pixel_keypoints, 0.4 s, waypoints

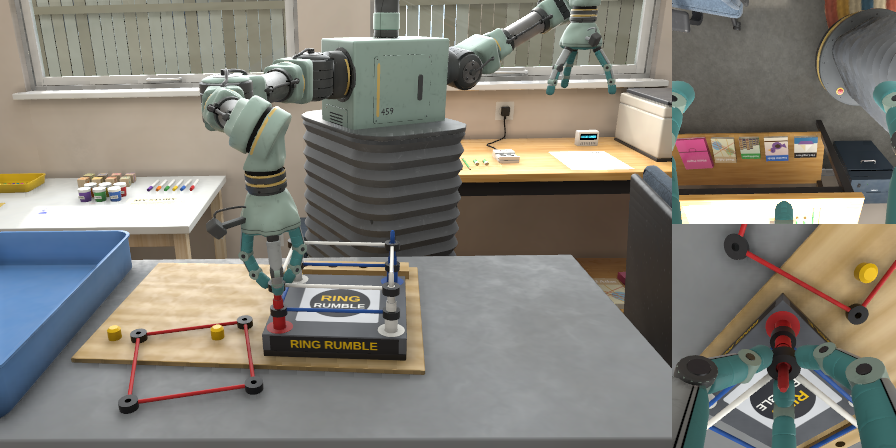R -92 87 930, 6 92 38, -17 -36 92, 20, tips 0 -18 146, 16 9 147, -15 9 147. L 581 -332 1461, 2 94 34, -88 17 -43, 142, tips 0 82 147, 71 -41 147, -71 -41 147. Base. Camera 528, -2 -94 -34

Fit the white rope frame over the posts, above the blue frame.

R433489505441601512440590497t499508497i491494495m511494494 L743217500712298500760291500 B500500500
